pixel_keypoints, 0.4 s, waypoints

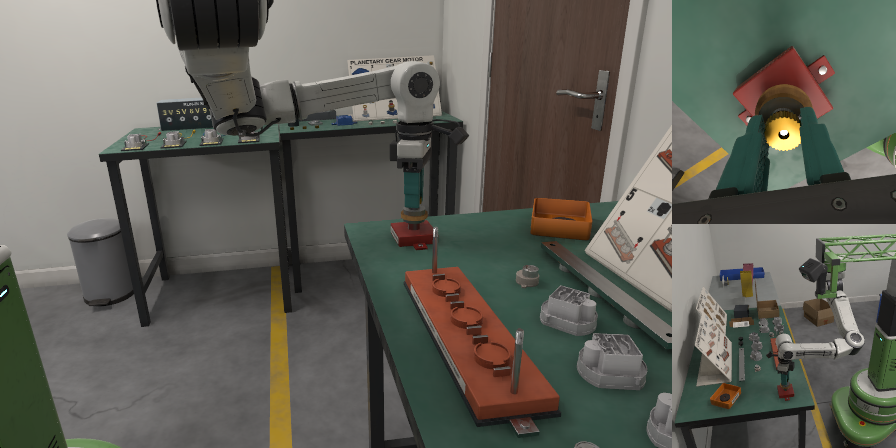R 156 -51 1019, 5 93 36, -32 35 -88, 29. Base. Camera 411, -4 -93 -36

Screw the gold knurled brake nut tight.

R577372500581459483572462518 B500500500
